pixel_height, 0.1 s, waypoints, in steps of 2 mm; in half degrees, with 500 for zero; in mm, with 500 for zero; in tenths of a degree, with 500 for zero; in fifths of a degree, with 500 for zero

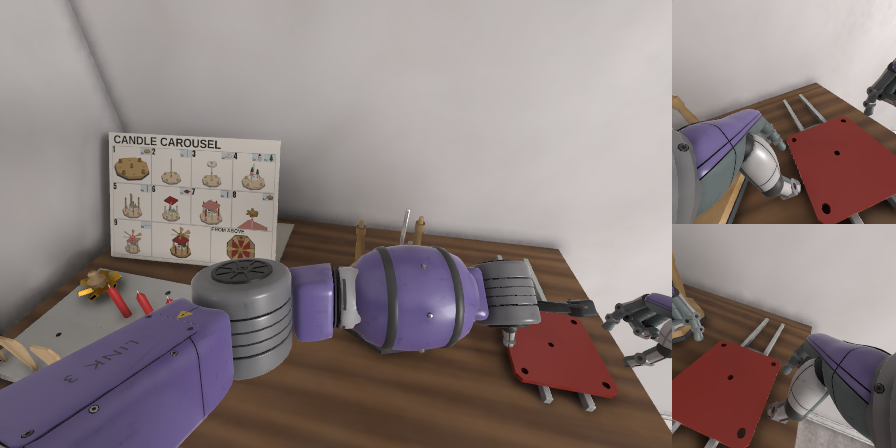R 473 452 287, -33 94 6, 20 0 98, 32, tips 15 14 125, 15 79 126, 6 43 74, -10 40 66. L 293 453 322, 33 94 -7, -20 0 -98, 32, tips 15 -14 125, 16 -79 126, 6 -44 74, -10 -40 66. Base. Head 9 36. Camera 1313, 0 59 81, 100 0 0

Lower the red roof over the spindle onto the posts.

R615345424500499499501t500500500i500500500m500500500r500500500 L501327424500501500499t500500500i500501500m500500499r500500499 B500500500 E501500
